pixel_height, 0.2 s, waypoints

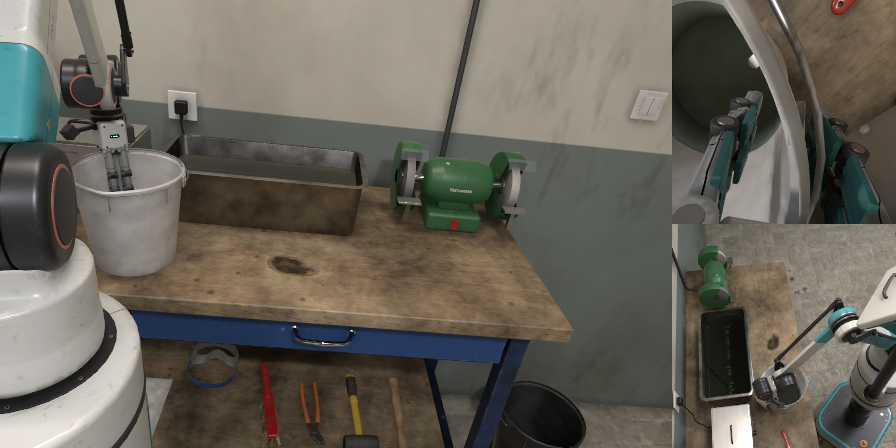R -437 510 1006, 8 99 -11, -58 13 80, 48. Camera 632, 5 48 88, 99 -11 0

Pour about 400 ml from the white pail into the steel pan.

R117189121500500500500
